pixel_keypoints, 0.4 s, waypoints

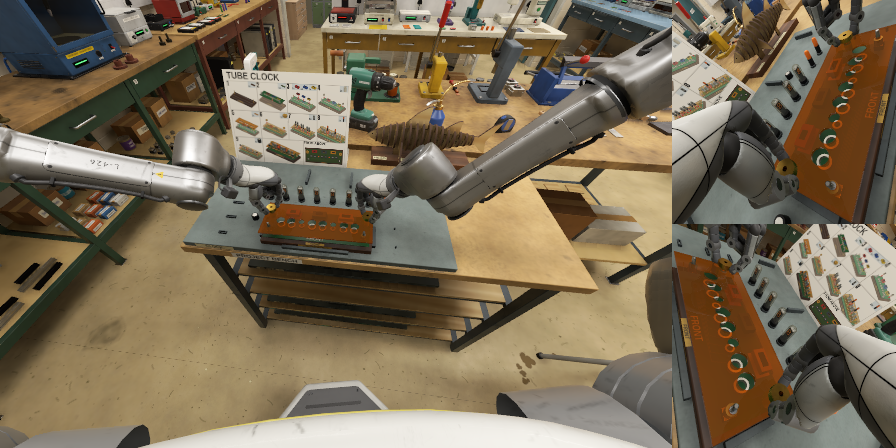R 84 -25 634, -1 65 76, -56 -63 53, 9, tips 16 32 134, 17 67 135, 7 47 73, -11 44 64. L -178 -46 653, -1 65 76, -72 52 -46, 7, tips 16 -35 134, 16 -68 134, 7 -47 73, -11 -44 65. Base. Head -4 50. Camera 554, 0 -64 -77

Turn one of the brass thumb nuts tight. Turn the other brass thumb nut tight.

R536431496532488500530481496t500508498i500498499m500501496r500501497 L425419499432473507438471495t501478492i504522492m500499495r500499496 B500500500
